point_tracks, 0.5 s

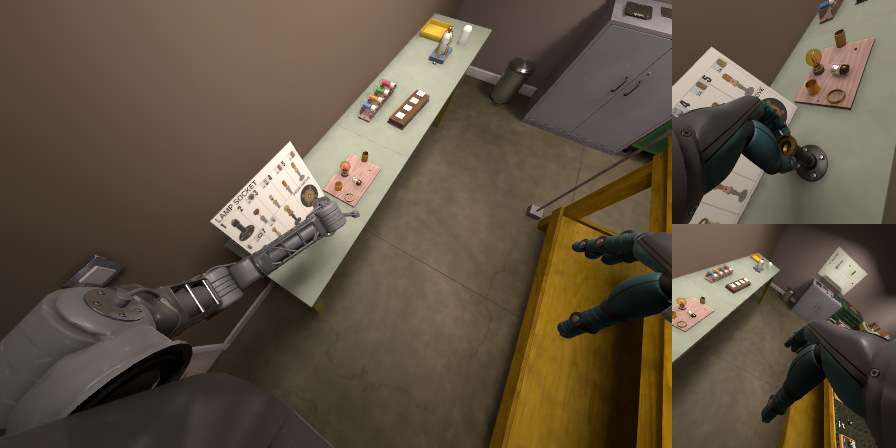R 300 76 276, 0 43 90, 57 -74 35, 96, tips 15 -12 123, 21 106 124, 4 106 125, -13 107 122. L -36 -29 865, 0 44 90, 32 85 -41, 35, tips 15 -23 124, 24 -73 126, 6 -73 125, -10 -40 66. Base. Camera 1748, 0 -43 -91
0: (737.3, 256.0, 0.167)
1: (569.3, 327.3, 0.255)
2: (587.0, 247.6, 0.296)
3: (0.015, -0.012, 0.123)
4: (0.021, 0.106, 0.124)
5: (0.004, 0.106, 0.125)
6: (-0.013, 0.107, 0.122)
10: (324.4, 198.9, 0.757)
11: (327.9, 221.5, 0.854)
12: (323.5, 209.5, 0.876)
13: (0.015, -0.023, 0.124)
14: (0.024, -0.073, 0.126)
15: (0.006, -0.073, 0.125)
16: (-0.010, -0.040, 0.066)
base: (0.000, 0.000, 0.000)

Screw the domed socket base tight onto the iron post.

0: (736.8, 255.8, 0.167)
1: (569.1, 327.1, 0.255)
2: (586.8, 247.5, 0.296)
10: (324.1, 199.3, 0.757)
11: (322.3, 219.1, 0.859)
12: (328.4, 212.3, 0.872)
13: (0.016, -0.042, 0.119)
14: (0.023, -0.063, 0.123)
15: (0.006, -0.061, 0.122)
16: (-0.010, -0.040, 0.061)
